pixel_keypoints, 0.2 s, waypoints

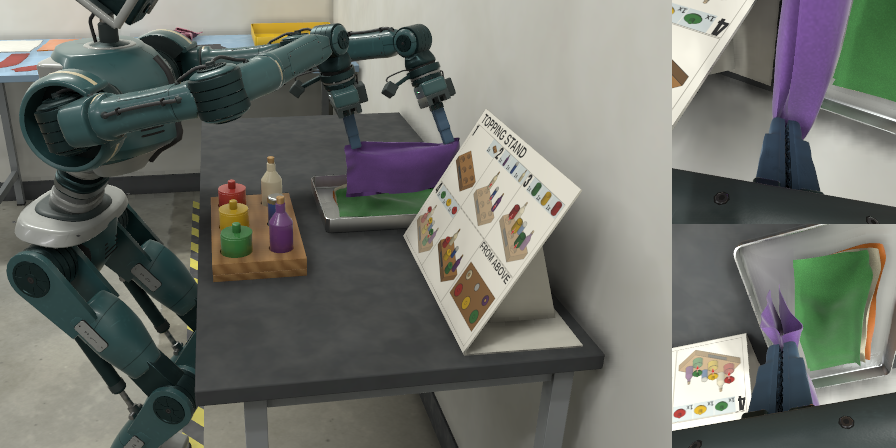R 38 -166 1495, 25 86 45, -16 -42 89, 2. L 229 -178 1529, 35 93 11, -5 -10 99, 2. Base. Camera 1448, 1 -91 -41

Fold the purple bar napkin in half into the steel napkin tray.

R503301506519387504516380508 L590296506607378508610378504 B500500500
